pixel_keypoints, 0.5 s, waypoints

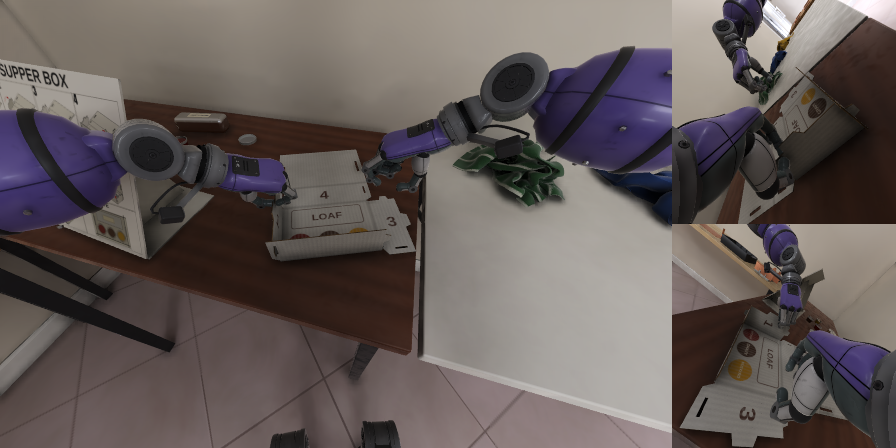R 100 -70 438, -15 61 78, -98 -22 -2, 17, tips 17 25 106, 17 70 107, 6 43 74, -10 40 66. L -115 -43 463, 11 33 94, -97 23 3, 0, tips 17 -34 107, 20 -48 105, 6 -45 63, -10 -44 55. Base. Head -5 50. Camera 1177, 0 -64 -77

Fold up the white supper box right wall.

R581392648565465617552464607t500500500m500500499r500500499 L418423508439473506449469505t504493497i503511492m500501501r500500500 B500501500
